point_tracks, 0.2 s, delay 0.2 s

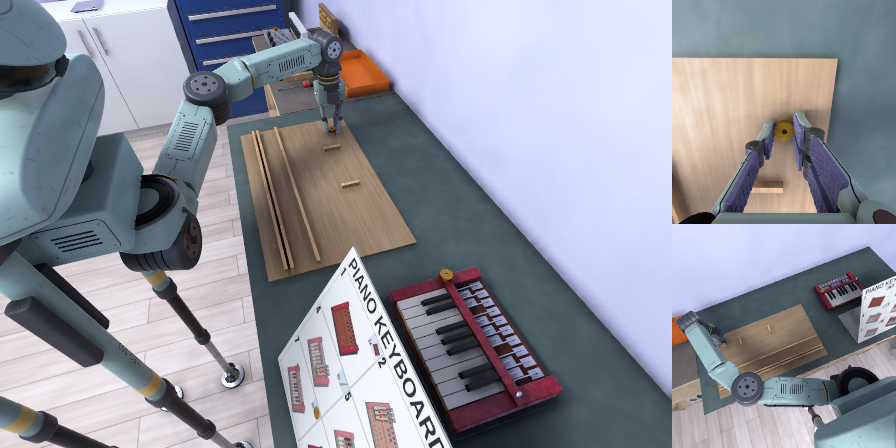R -15 -316 1132, 4 68 73, 96 -24 17, 22. Base. Camera 641, -4 -68 -73
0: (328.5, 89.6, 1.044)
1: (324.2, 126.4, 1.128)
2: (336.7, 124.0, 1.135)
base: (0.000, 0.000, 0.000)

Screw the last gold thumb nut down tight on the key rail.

0: (328.3, 86.3, 1.037)
1: (327.3, 123.0, 1.123)
2: (333.3, 121.9, 1.126)
